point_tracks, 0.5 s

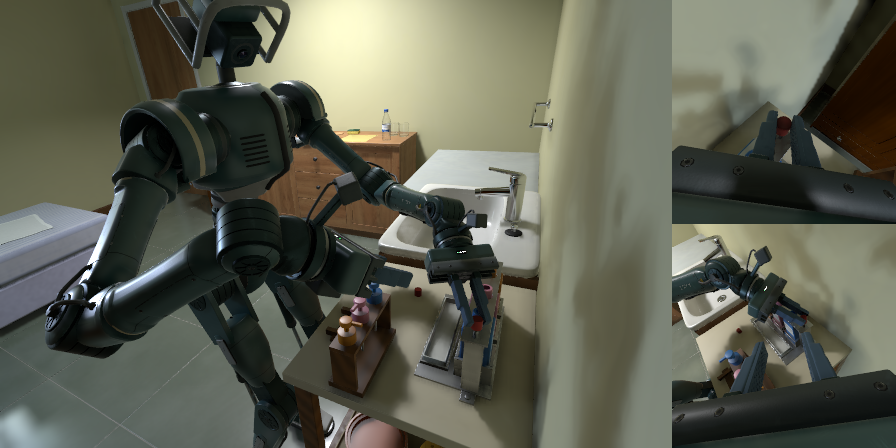R 72 62 474, 76 24 61, 53 31 -79, 43. L 226 150 565, 8 82 -56, -100 10 0, 17. Base. Camera 546, -8 -91 -42
0: (318.5, 252.4, 0.401)
1: (373.8, 260.0, 0.499)
2: (404.1, 279.2, 0.450)
10: (455.2, 251.3, 0.633)
11: (463.8, 317.1, 0.565)
12: (486.7, 314.9, 0.565)
base: (0.000, 0.000, 0.000)

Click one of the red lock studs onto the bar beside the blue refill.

10: (454.8, 259.7, 0.640)
11: (465.6, 325.5, 0.572)
12: (483.6, 323.8, 0.572)
